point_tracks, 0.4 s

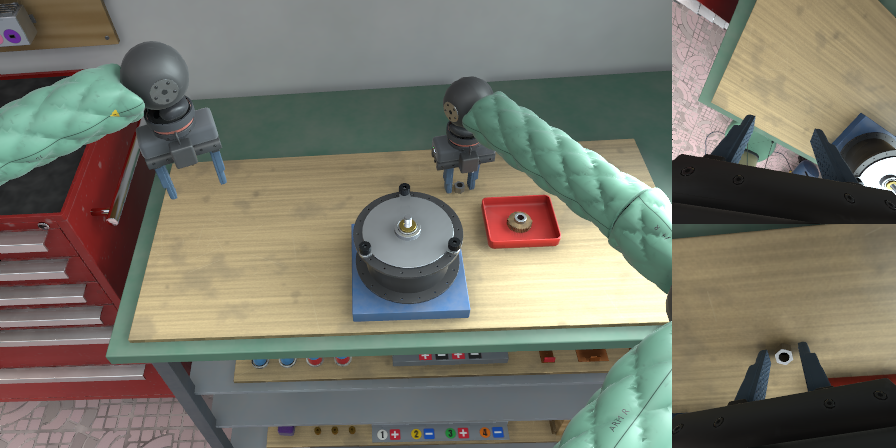R 248 -80 1204, 8 63 77, 99 -16 3, 36. L -223 -66 959, 9 63 77, 94 -31 15, 70. Camera 930, -8 -63 -77
0: (463.6, 138.9, 1.111)
1: (445.0, 185.4, 1.203)
2: (472.2, 181.0, 1.205)
10: (173.5, 124.9, 0.866)
11: (222.7, 173.3, 0.966)
12: (167.8, 190.0, 0.952)

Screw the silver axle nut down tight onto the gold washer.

0: (463.6, 138.9, 1.112)
1: (453.8, 184.0, 1.204)
2: (463.5, 182.4, 1.205)
10: (173.4, 124.9, 0.866)
11: (222.7, 173.2, 0.966)
12: (167.8, 190.0, 0.952)
